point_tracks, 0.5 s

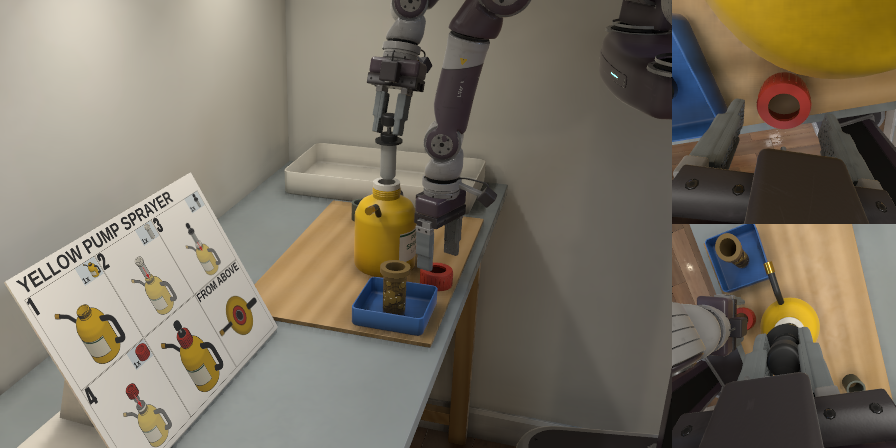R 96 -177 1446, -16 98 8, -89 -18 41, 29. L 190 58 1460, 1 92 38, 65 -30 70, 77. Camera 694, 0 -92 -39
0: (398.3, 61.0, 1.436)
1: (399.8, 128.2, 1.435)
2: (375.0, 124.7, 1.456)
10: (440.3, 193.5, 1.414)
11: (451.9, 246.0, 1.494)
12: (422.4, 262.9, 1.427)

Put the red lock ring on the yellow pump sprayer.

0: (397.5, 67.8, 1.442)
1: (395.8, 134.2, 1.444)
2: (377.3, 131.6, 1.459)
10: (438.4, 210.9, 1.427)
11: (449.1, 262.1, 1.506)
12: (421.3, 278.9, 1.442)
